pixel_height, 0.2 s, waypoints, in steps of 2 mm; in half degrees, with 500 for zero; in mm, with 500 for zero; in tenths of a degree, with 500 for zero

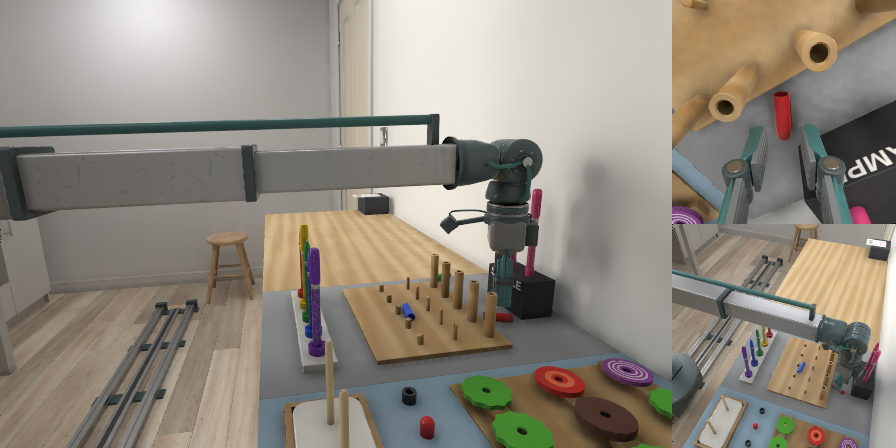R 283 268 611, 1 100 0, 31 0 95, 27. Base. Camera 1141, 0 22 98, 100 2 0

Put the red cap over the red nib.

R501296433499499499500 B500500500
